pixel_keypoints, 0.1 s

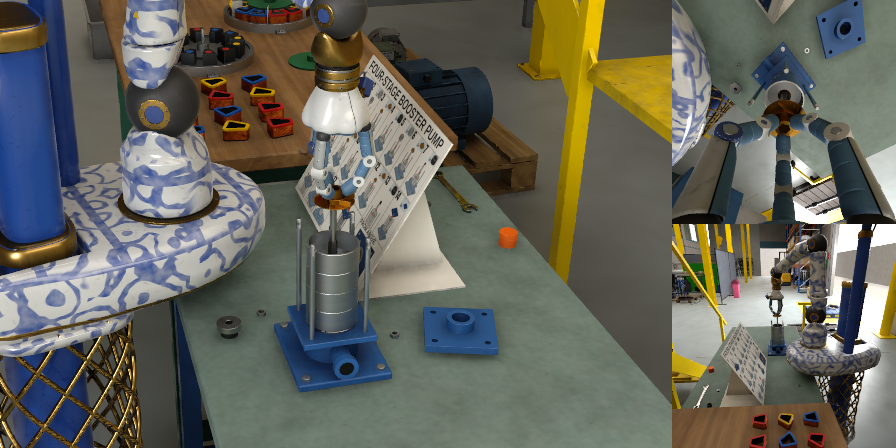R -2 -54 1539, -2 88 48, 56 41 -72, 15, tips 0 -15 147, 13 9 147, -14 7 146. Base. Camera 958, 2 -88 -47

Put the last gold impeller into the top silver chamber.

R499324502494439498501448505t501511495i486493493m512493493 B500500500
